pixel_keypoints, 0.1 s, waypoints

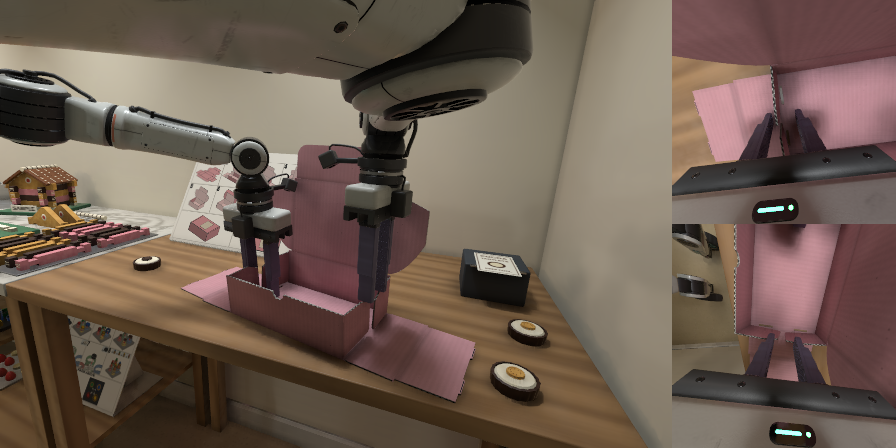R 58 101 514, -4 97 24, 53 -19 83, 36. L -143 128 644, 1 95 32, 85 16 -50, 42. Base. Camera 301, 4 -97 -24

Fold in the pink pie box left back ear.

R542487504528608499544588507 L420512499439603500416591500 B501500500
